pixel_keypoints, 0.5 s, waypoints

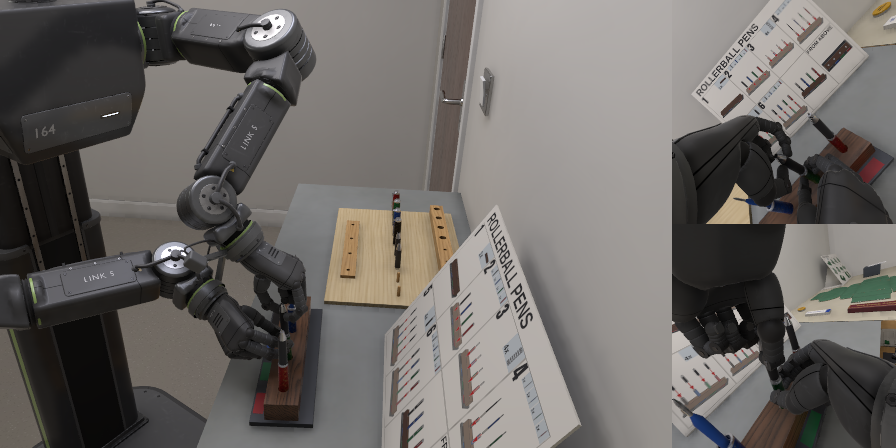R -79 177 830, 82 40 41, 20 46 -86, 8, tips 12 29 104, 19 49 105, 6 49 105, -8 36 47, -18 35 43. L -74 136 809, 6 88 48, -98 -4 19, 0, tips 8 -29 91, 22 -46 92, 6 -38 58, -9 -35 52, -18 -34 47. Base. Camera 616, 2 -89 -46

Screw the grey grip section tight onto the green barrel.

R374633500446667496447680504t500517493i499493497m499490495r500500500l500500500 L440533500440636501458638499t508504499i493494500m500500499l500500500 B500500500
